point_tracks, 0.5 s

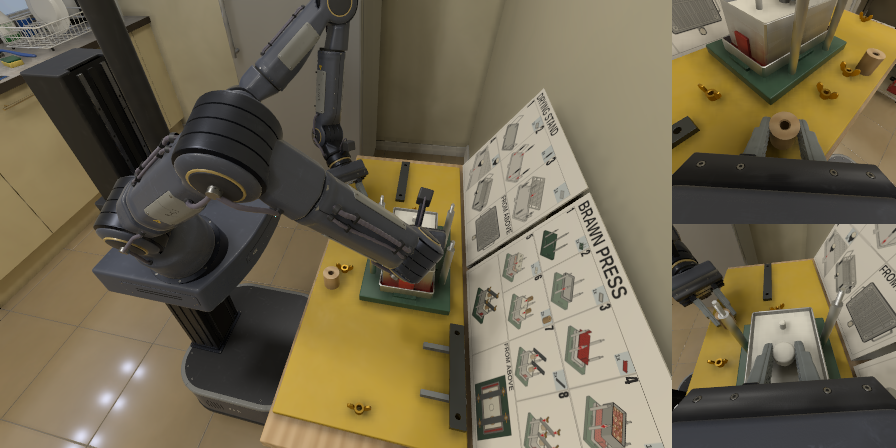R 168 16 747, 22 -14 97, 97 14 -20, 27. L 64 -46 936, 40 91 -13, -89 35 -29, 34. Base. Camera 665, -5 -71 -70
0: (412.4, 240.9, 0.631)
1: (401.6, 228.8, 0.752)
2: (423.6, 231.9, 0.742)
10: (341.0, 166.6, 0.952)
11: (349.9, 209.3, 0.928)
12: (367.4, 202.6, 0.944)
base: (0.000, 0.000, 0.000)

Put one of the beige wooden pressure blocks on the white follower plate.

0: (411.8, 242.9, 0.628)
1: (397.4, 229.9, 0.750)
2: (427.5, 234.4, 0.737)
10: (341.0, 165.2, 0.948)
11: (355.5, 205.9, 0.929)
12: (362.0, 203.4, 0.935)
